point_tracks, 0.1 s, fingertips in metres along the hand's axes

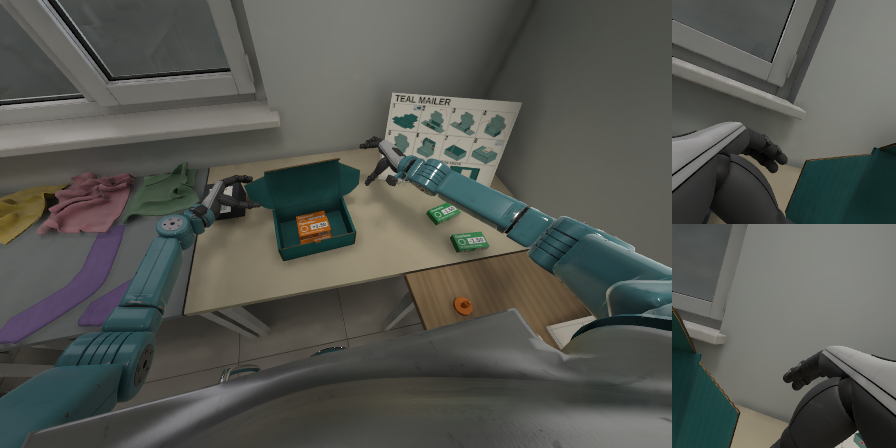R 93 -186 692, -58 14 80, -9 -99 11, 96, tips 15 -12 123, 21 104 125, 4 106 126. L -253 -96 673, 83 -12 55, 38 83 -40, 80, tips 15 1 125, 21 -94 126, 4 -95 125. Base. Head -13 56. Camera 644, 0 -56 -83
0: (396.2, 146.6, 0.595)
1: (367.1, 180.9, 0.686)
2: (363.3, 144.8, 0.698)
3 thumb: (0.015, -0.012, 0.123)
4 index: (0.021, 0.104, 0.125)
5 middle: (0.004, 0.106, 0.126)
10: (204.9, 192.7, 0.607)
11: (254.7, 204.3, 0.653)
12: (247.0, 178.5, 0.693)
13 thumb: (0.015, 0.001, 0.125)
14 index: (0.021, -0.094, 0.126)
15 middle: (0.004, -0.095, 0.125)
base: (0.000, 0.000, 0.000)
head: (-0.220, 0.971)

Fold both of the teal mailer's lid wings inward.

0: (398.4, 148.7, 0.618)
1: (366.5, 182.7, 0.690)
2: (362.6, 148.4, 0.713)
3 thumb: (0.016, -0.012, 0.123)
4 index: (0.021, 0.105, 0.125)
10: (215.8, 191.3, 0.617)
11: (264.4, 201.7, 0.656)
12: (256.6, 176.4, 0.698)
14 index: (0.021, -0.094, 0.125)
